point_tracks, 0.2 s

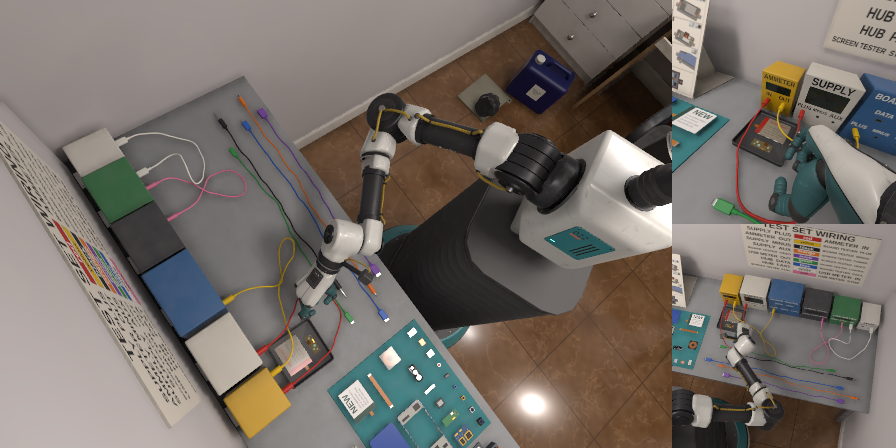R -40 211 1053, 9 59 80, -78 54 -32, 15, tips 17 26 106, 18 68 107, 6 44 75, -10 40 66, -21 39 59. Base. Camera 1118, 18 -29 -94
0: (312.6, 284.4, 0.957)
1: (324.3, 303.2, 1.059)
2: (313.3, 311.7, 1.047)
3: (0.017, 0.026, 0.106)
4: (0.018, 0.068, 0.107)
5: (0.006, 0.044, 0.075)
6: (-0.010, 0.040, 0.066)
7: (-0.021, 0.039, 0.059)
base: (0.000, 0.000, 0.000)

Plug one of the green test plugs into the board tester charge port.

0: (318.2, 288.9, 0.961)
1: (331.1, 303.9, 1.066)
2: (321.8, 314.2, 1.054)
6: (-0.010, 0.040, 0.065)
7: (-0.021, 0.039, 0.060)
